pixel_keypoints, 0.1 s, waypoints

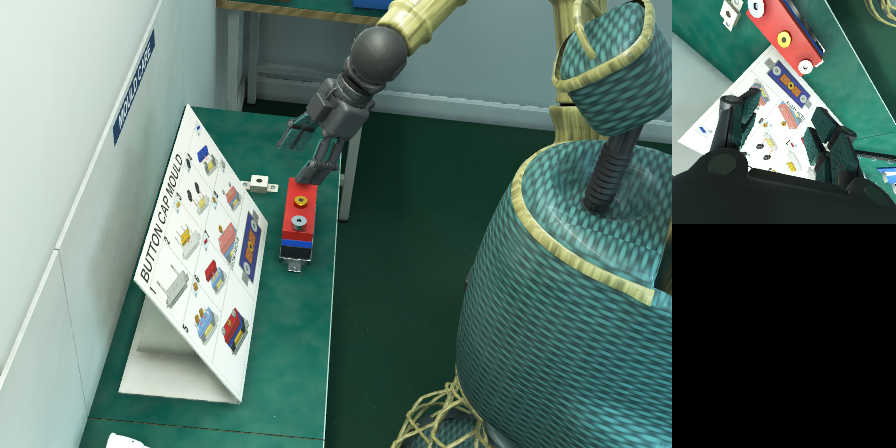R -57 -109 1394, -54 66 53, 41 75 -51, 67. Camera 1099, 10 -73 -67

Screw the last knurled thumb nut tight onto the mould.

R504322498454372497475427498
